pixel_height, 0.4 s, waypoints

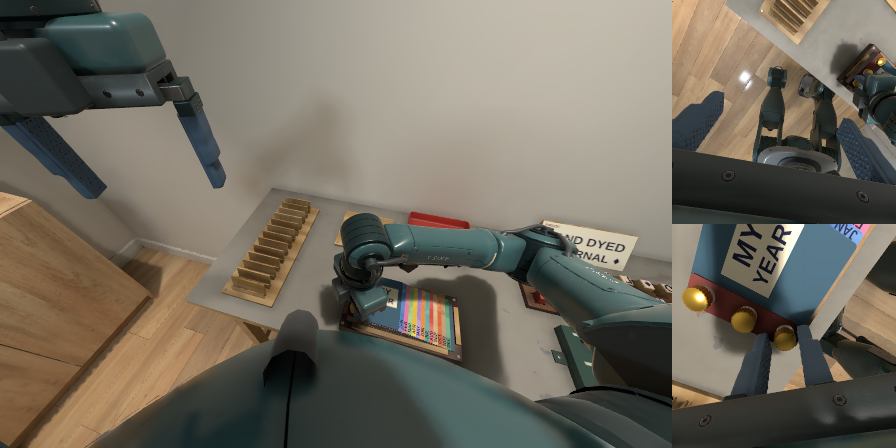R 39 449 195, 0 100 0, 42 0 -91, 27. L -184 133 189, 0 100 0, 99 0 14, 110. Base. Head -8 47. Camera 532, 0 73 69, 100 0 0

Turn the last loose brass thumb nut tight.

R354305082500463500500 L153178400 B500500500
